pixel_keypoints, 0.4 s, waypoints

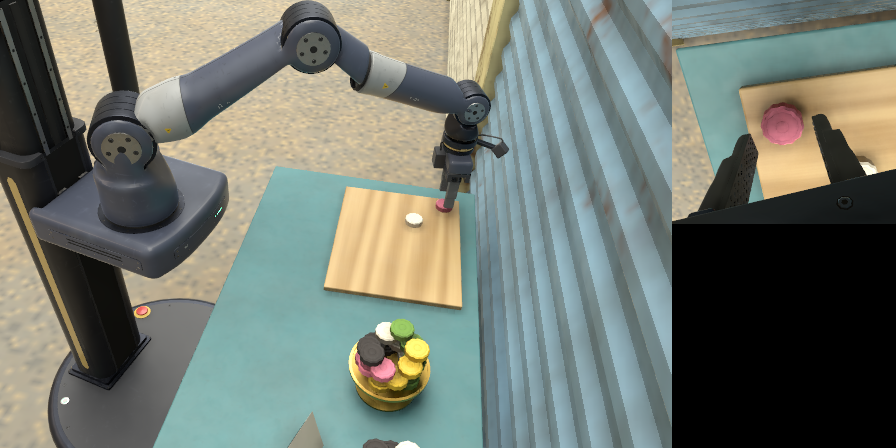R 242 -65 1223, -5 75 66, 0 66 -75, 47. Base. Camera 792, 5 -75 -65

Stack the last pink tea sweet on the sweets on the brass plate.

R619397512606452509610478514 B500500500
